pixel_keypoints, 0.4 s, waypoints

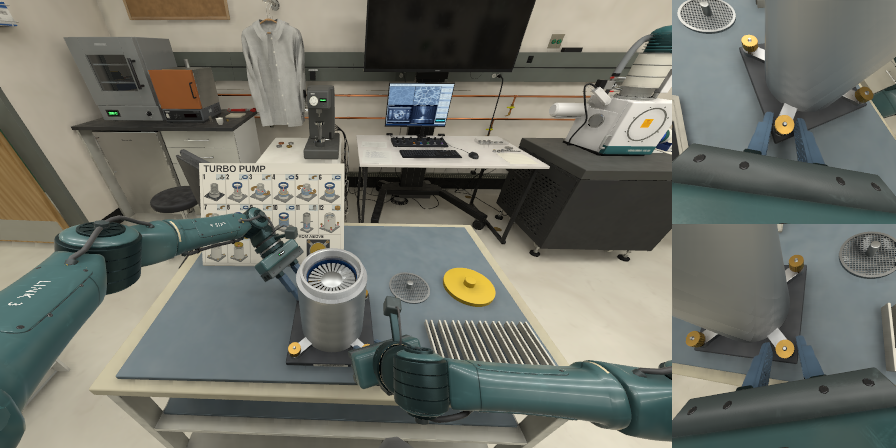R 64 248 507, -18 28 94, 96 -16 23, 34. L -83 165 641, 59 81 8, -55 47 -69, 30. Base. Head 11 34. Camera 550, 0 -82 -57

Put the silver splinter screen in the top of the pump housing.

R578689481526698439545672475 L434535488457602488471580497 B500500500
